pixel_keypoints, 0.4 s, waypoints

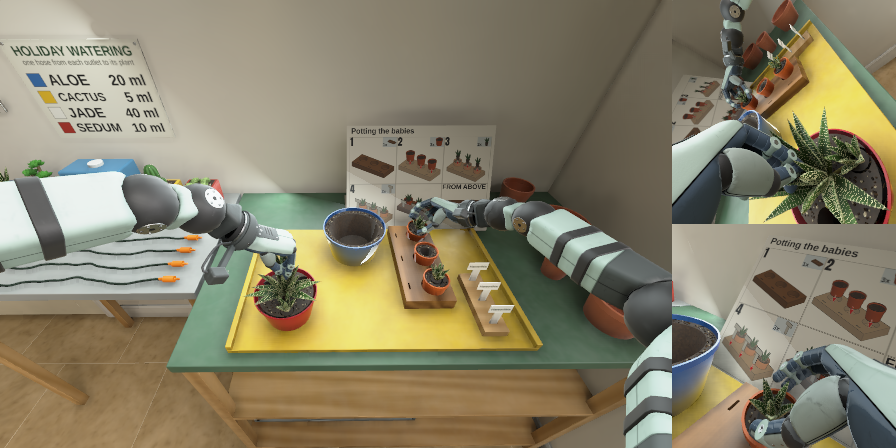R 214 -4 720, -64 55 53, -14 -77 62, 41, tips 13 10 104, 20 64 105, 5 64 105, -8 34 55. L -104 92 525, -3 73 68, -92 24 -30, 0, tips 14 -42 103, 21 -44 105, 5 -33 102, -8 -36 47. Base. Camera 549, 0 -76 -64

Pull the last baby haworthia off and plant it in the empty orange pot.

R631445477592500482585476476t500504500i500500500m500499500r500500500 L438503500440572500450568500t500488495i497509496m499502498r500501501 B500500500
